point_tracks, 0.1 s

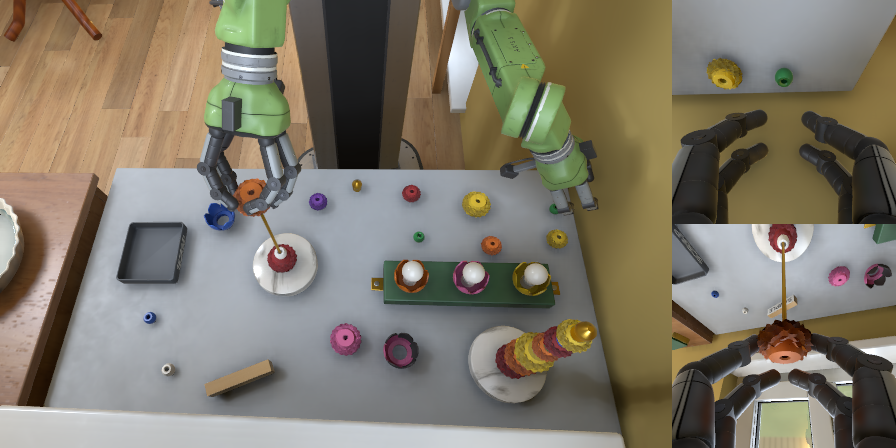R -113 -32 539, -12 87 49, 96 22 -16, 40, tips 18 -27 147, 18 29 146, -18 11 143, -18 -11 143. L 431 -59 750, 64 39 67, 11 -90 42, 31, tips 18 24 146, 18 -24 146, -18 -24 146, -18 24 146. Base. Camera 753, -5 -43 -90
0: (247.9, 103.4, 0.481)
1: (224.7, 192.9, 0.544)
2: (268.3, 202.7, 0.534)
3: (0.018, -0.027, 0.147)
4: (0.018, 0.029, 0.146)
5: (-0.018, 0.011, 0.143)
6: (-0.018, -0.011, 0.143)
10: (558.3, 156.6, 0.670)
11: (575.8, 177.4, 0.760)
12: (579.5, 202.6, 0.739)
13: (0.018, 0.024, 0.146)
14: (0.018, -0.024, 0.146)
15: (-0.018, -0.024, 0.146)
16: (-0.018, 0.024, 0.146)
base: (0.000, 0.000, 0.000)

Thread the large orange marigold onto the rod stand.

0: (255.9, 124.6, 0.516)
1: (238.3, 207.6, 0.578)
2: (269.1, 214.6, 0.570)
3: (0.018, -0.014, 0.144)
4: (0.018, 0.011, 0.142)
5: (-0.018, 0.011, 0.142)
6: (-0.018, -0.011, 0.142)
10: (558.3, 156.4, 0.670)
11: (575.8, 177.4, 0.760)
12: (579.4, 202.4, 0.739)
13: (0.018, 0.023, 0.146)
